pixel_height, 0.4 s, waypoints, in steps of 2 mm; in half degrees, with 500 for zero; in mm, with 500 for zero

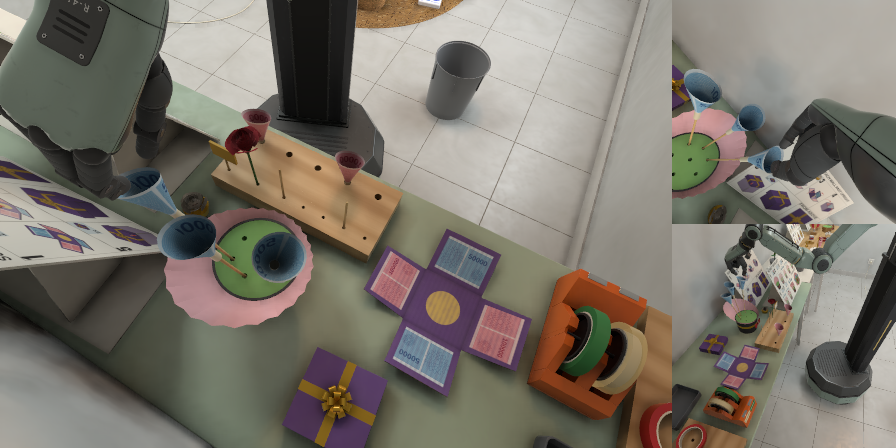R -181 294 213, -25 96 13, -40 2 -92, 12, tips 20 34 149, 21 78 150, 8 52 89, -13 48 80. Camera 1369, 3 89 46, 100 -4 0

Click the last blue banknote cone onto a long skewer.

R115155538492502503490t500507500i501492500m500500500r500500499
